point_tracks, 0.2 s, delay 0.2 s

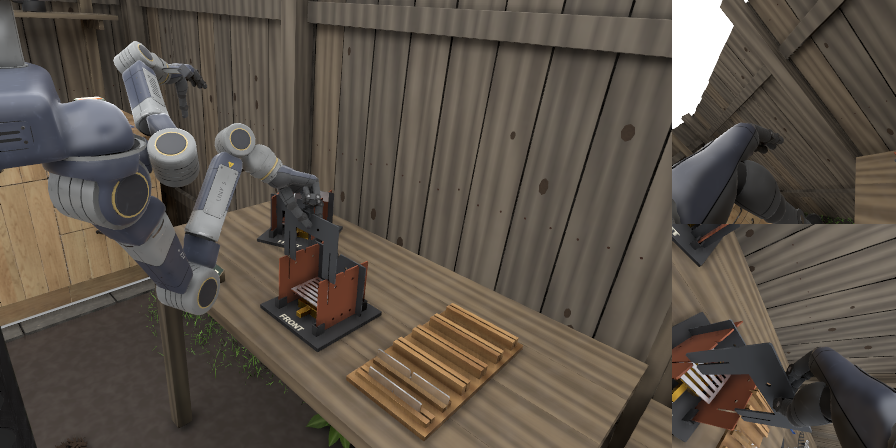R -58 -5 1019, 38 93 3, 68 -30 67, 0, tips 15 42 124, 23 55 126, 6 54 125, -10 43 56, -22 42 51. L -396 -349 1276, 10 55 83, -26 82 -51, 96, tips 15 12 123, 21 -106 124, 4 -106 125, -13 -107 122, -28 -104 102. Base. Camera 695, 6 -90 -42
0: (288.2, 170.7, 1.015)
1: (305.5, 222.1, 1.013)
2: (312.0, 219.5, 1.026)
3: (0.015, 0.042, 0.124)
4: (0.023, 0.055, 0.126)
5: (0.006, 0.054, 0.125)
6: (-0.010, 0.043, 0.056)
7: (-0.022, 0.042, 0.051)
10: (176.0, 61.5, 1.177)
11: (183.9, 112.3, 1.246)
12: (201.2, 84.0, 1.306)
13: (0.015, 0.012, 0.123)
14: (0.021, -0.106, 0.124)
15: (0.004, -0.106, 0.125)
16: (-0.013, -0.107, 0.122)
17: (-0.028, -0.104, 0.102)
base: (0.000, 0.000, 0.000)

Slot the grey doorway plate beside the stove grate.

0: (287.7, 191.6, 1.037)
1: (304.6, 242.1, 1.034)
2: (311.0, 239.2, 1.047)
3: (0.016, 0.058, 0.117)
4: (0.021, 0.045, 0.122)
5: (0.006, 0.046, 0.121)
6: (-0.010, 0.042, 0.056)
7: (-0.021, 0.041, 0.051)
10: (175.9, 61.5, 1.177)
11: (183.8, 112.3, 1.246)
12: (201.2, 84.0, 1.306)
